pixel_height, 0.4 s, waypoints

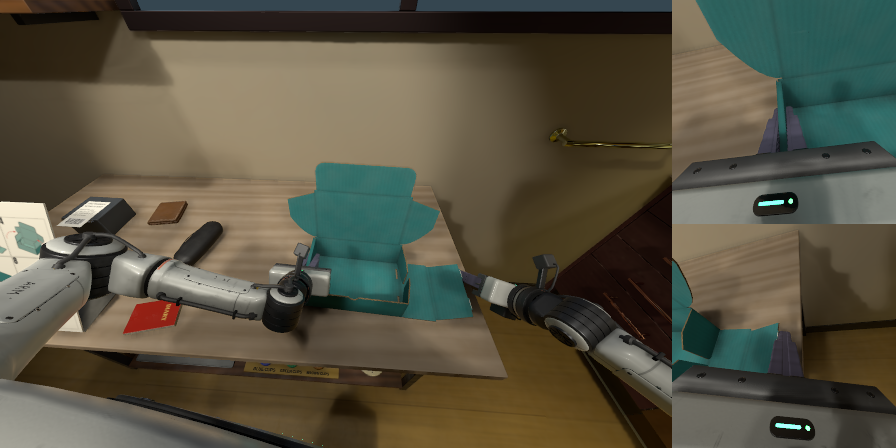R 340 525 330, -14 65 74, 94 33 -12, 0. L -64 515 379, 10 57 82, 99 0 -12, 9. Base. Head 12 45. Camera 547, 0 71 71, 100 0 0

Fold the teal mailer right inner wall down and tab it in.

R447268046503500526516 L313259023502499500499 B500500500 E500500
